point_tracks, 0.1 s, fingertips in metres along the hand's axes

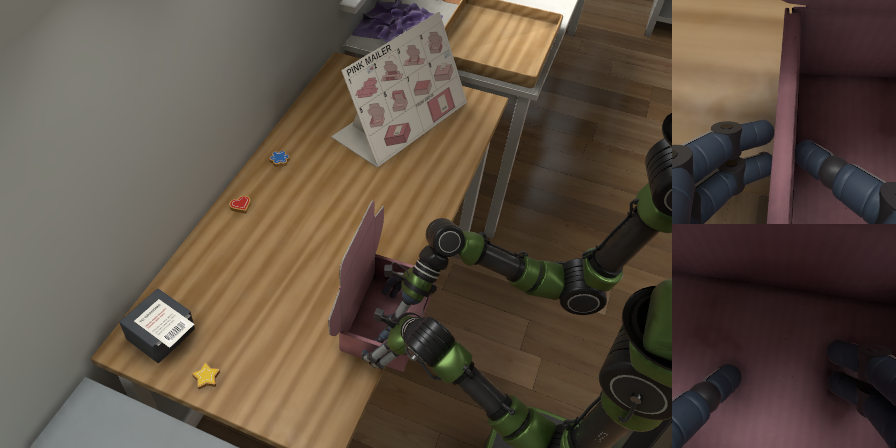R 127 194 1643, -47 49 74, 14 -78 61, 56, tips 0 -37 145, 12 36 146, -12 36 147. L 81 284 1536, -57 45 69, 37 -61 70, 11, tips 0 15 142, 12 -15 144, -12 -12 144. Base. Camera 2156, 0 -67 -75
0: (415.8, 282.6, 1.554)
1: (386.5, 317.6, 1.619)
2: (389.6, 290.5, 1.666)
3 thumb: (0.000, -0.037, 0.145)
4 index: (0.012, 0.036, 0.146)
5 middle: (-0.012, 0.036, 0.147)
10: (405.6, 332.0, 1.453)
11: (373.7, 344.8, 1.547)
12: (369.0, 355.3, 1.525)
13 thumb: (0.000, 0.015, 0.142)
14 index: (0.012, -0.015, 0.144)
15 middle: (-0.012, -0.012, 0.144)
base: (0.000, 0.000, 0.000)

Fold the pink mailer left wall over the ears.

0: (415.3, 284.4, 1.565)
1: (386.5, 320.9, 1.627)
2: (389.7, 292.2, 1.678)
5 middle: (-0.012, 0.046, 0.149)
10: (402.7, 326.2, 1.434)
11: (375.1, 336.1, 1.538)
12: (367.4, 353.7, 1.505)
13 thumb: (0.000, 0.028, 0.145)
14 index: (0.012, -0.023, 0.146)
15 middle: (-0.012, -0.023, 0.146)
